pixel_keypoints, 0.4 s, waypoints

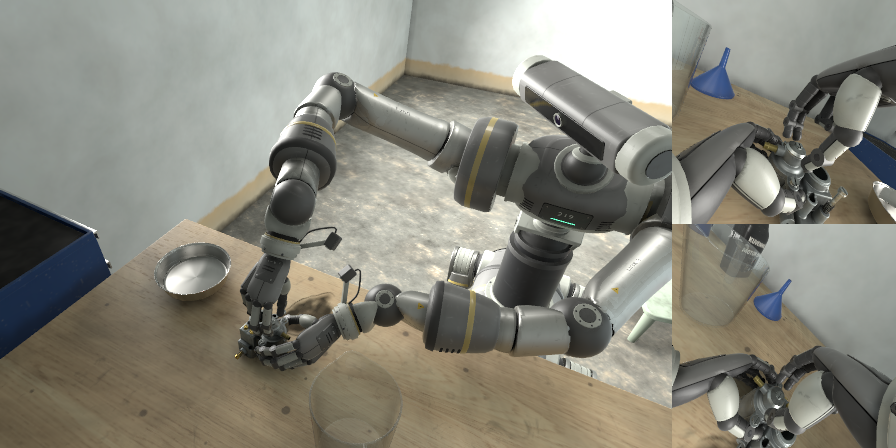R -105 161 737, -4 80 60, -42 53 -74, 31, tips 13 17 104, 20 61 105, 5 61 105, -8 34 55, -18 33 49. L -110 191 765, -88 4 47, 37 -57 74, 54, tips 13 -12 103, 17 -79 105, 4 -80 105, -11 -69 101, -23 -72 92. Camera 669, 2 -78 -62

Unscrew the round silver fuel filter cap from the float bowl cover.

R434565500452636490421651513t500500500i500500500m500499500r500499500l500500499 L497671500444643493428682507t505459487i499532496m501520497r500503500l500500500
